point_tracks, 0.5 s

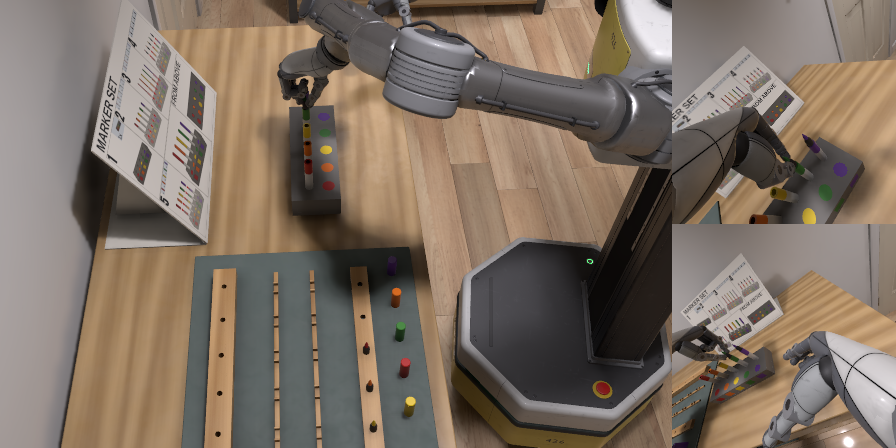R 101 -387 1588, -10 97 -23, -88 2 47, 104, tips 9 -10 133, 25 112 135, 6 113 135, -11 113 131. L -61 -241 1473, 0 62 79, 95 25 -20, 0, tips 17 -41 133, 17 -61 135, 7 -48 74, -11 -44 66. Base. Camera 1145, 0 -62 -78
0: (387.9, -12.5, 1.615)
1: (410.5, 34.9, 1.559)
2: (356.7, 42.7, 1.617)
3: (0.009, -0.010, 0.133)
4: (0.025, 0.112, 0.135)
5: (0.006, 0.113, 0.135)
6: (-0.011, 0.113, 0.131)
10: (301.7, 50.0, 1.379)
11: (308.7, 100.2, 1.471)
12: (299.0, 98.0, 1.475)
13: (0.017, -0.041, 0.133)
14: (0.017, -0.061, 0.135)
15: (0.007, -0.048, 0.074)
16: (-0.011, -0.044, 0.066)
base: (0.000, 0.000, 0.000)

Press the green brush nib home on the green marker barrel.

0: (387.8, -12.5, 1.615)
1: (410.4, 35.0, 1.559)
2: (356.6, 42.7, 1.617)
5: (0.007, 0.113, 0.135)
10: (302.1, 55.7, 1.388)
11: (309.2, 105.3, 1.481)
12: (299.4, 103.0, 1.485)
13: (0.018, -0.055, 0.129)
14: (0.019, -0.048, 0.130)
15: (0.007, -0.048, 0.068)
16: (-0.011, -0.046, 0.061)
